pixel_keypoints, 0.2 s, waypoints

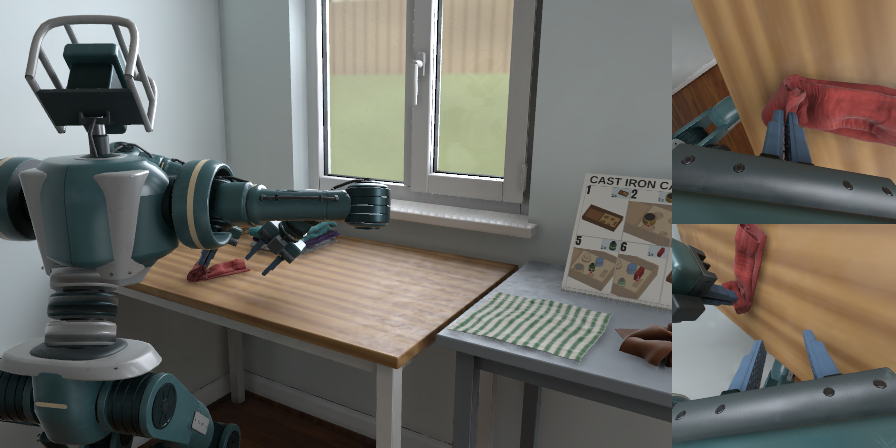R -194 98 1517, -65 63 43, 72 69 7, 46. L -353 101 1620, -43 90 5, 84 38 39, 4. Base. Camera 1291, -1 -97 -24

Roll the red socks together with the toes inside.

R452512499414543499433570500 L390499504372560501367557503 B500500500
